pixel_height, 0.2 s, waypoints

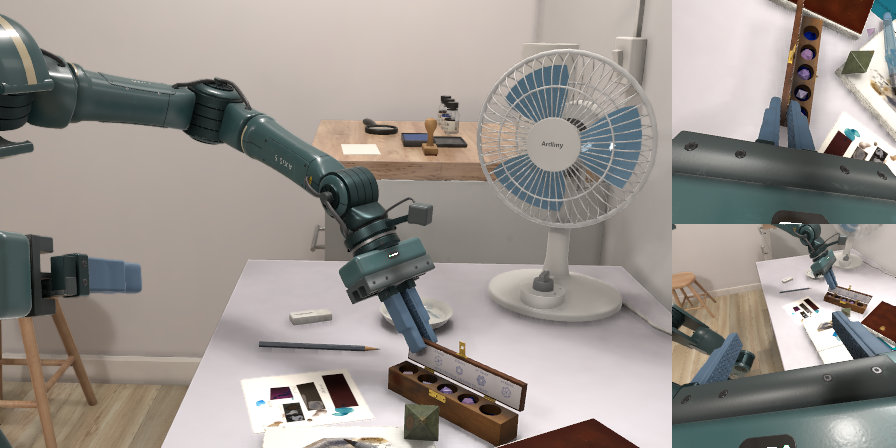R -202 186 487, 25 36 90, 96 -18 -19, 110. L 108 381 826, 43 78 -45, -77 6 -63, 10. Camera 442, 0 27 96, 100 -1 0

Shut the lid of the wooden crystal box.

R050286256 L415341059522500472499
